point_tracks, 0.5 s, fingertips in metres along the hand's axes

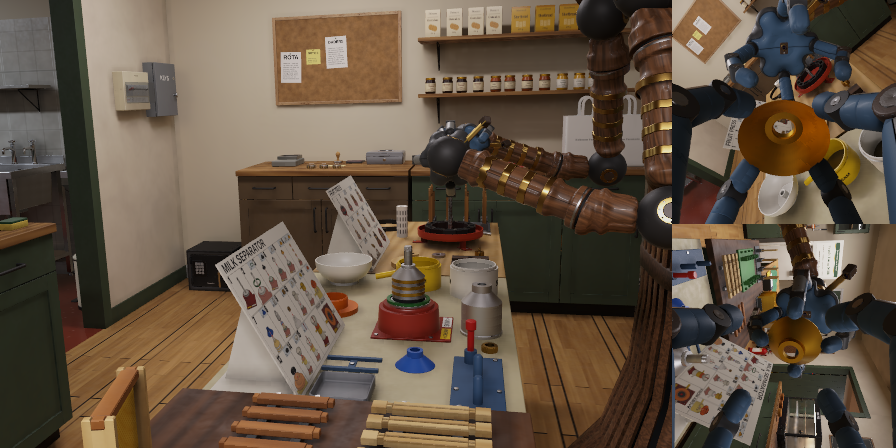R 334 -174 1673, -20 30 -93, -75 -66 -5, 100, tips 0 -60 179, 60 0 179, 0 60 179, -60 0 179. L 279 -156 1571, 20 -8 98, 98 0 -20, 73, tips 0 46 178, 46 0 178, 0 -47 178, -47 0 178. Base. Camera 1337, -3 -98 -19
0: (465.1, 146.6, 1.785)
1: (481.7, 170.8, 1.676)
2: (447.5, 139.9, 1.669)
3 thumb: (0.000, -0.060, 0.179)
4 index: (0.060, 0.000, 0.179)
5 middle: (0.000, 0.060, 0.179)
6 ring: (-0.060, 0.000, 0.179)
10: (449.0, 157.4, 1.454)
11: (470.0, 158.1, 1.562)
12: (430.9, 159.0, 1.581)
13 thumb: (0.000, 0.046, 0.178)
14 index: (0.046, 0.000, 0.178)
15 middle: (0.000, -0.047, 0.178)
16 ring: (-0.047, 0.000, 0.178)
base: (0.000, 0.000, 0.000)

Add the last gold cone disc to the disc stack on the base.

0: (463.8, 148.9, 1.757)
1: (480.2, 169.5, 1.641)
2: (446.4, 136.2, 1.642)
10: (462.3, 160.8, 1.446)
11: (479.5, 155.8, 1.554)
12: (446.2, 156.0, 1.570)
13 thumb: (0.000, 0.041, 0.177)
14 index: (0.039, 0.001, 0.176)
15 middle: (-0.001, -0.040, 0.176)
16 ring: (-0.040, 0.001, 0.176)
